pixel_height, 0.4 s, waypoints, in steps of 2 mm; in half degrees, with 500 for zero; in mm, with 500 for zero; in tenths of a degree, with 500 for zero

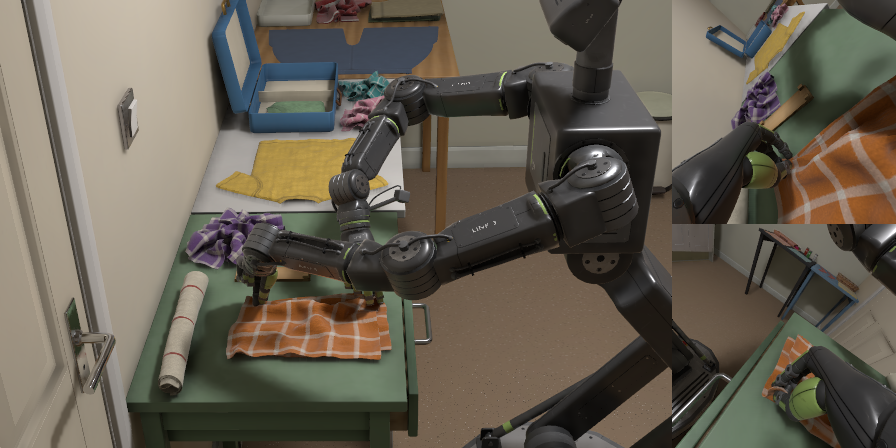R 43 1022 1490, 13 99 0, 4 -1 -100, 0, tips 17 39 123, 25 52 126, 5 51 124, -10 42 57, -22 42 52. L -182 1026 1493, -18 98 1, 8 2 -100, 0, tips 17 -50 122, 23 -64 125, 5 -42 121, -10 -42 57, -22 -41 52. Base. Camera 1828, -2 50 87, 100 3 0

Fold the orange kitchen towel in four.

R373296403500500500580t499459500i498543499m501544501r500498508l501498505 L260299402500500500579t498551502i500470500m501448505r500501505l501502507 B500500500
